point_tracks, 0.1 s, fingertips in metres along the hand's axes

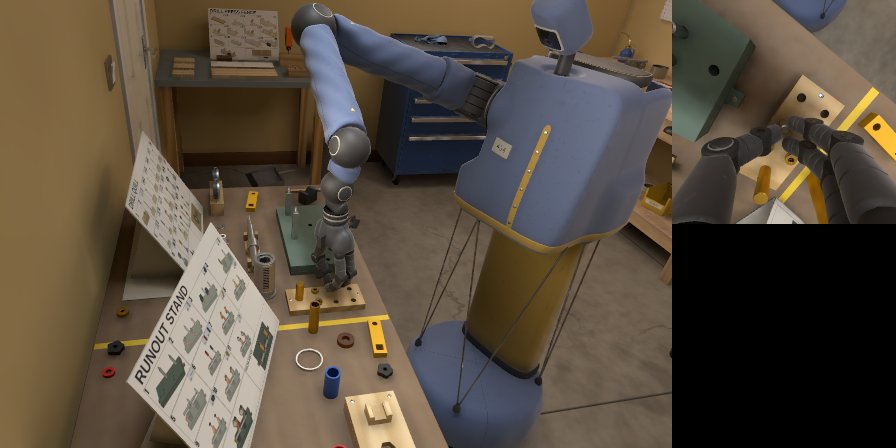R -12 142 1256, -6 85 52, 69 41 -60, 2, tips 0 -13 176, 15 13 178, -15 8 177. Base. Camera 845, 8 -84 -53
0: (332.9, 239.6, 1.194)
1: (327.3, 277.5, 1.263)
2: (333.1, 281.6, 1.250)
3 thumb: (0.000, -0.013, 0.176)
4 index: (0.015, 0.013, 0.178)
5 middle: (-0.015, 0.008, 0.177)
base: (0.000, 0.000, 0.000)

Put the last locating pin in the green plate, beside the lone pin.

0: (333.3, 234.3, 1.186)
1: (327.9, 272.9, 1.254)
2: (333.4, 276.7, 1.242)
3 thumb: (0.000, -0.010, 0.175)
4 index: (0.015, 0.008, 0.176)
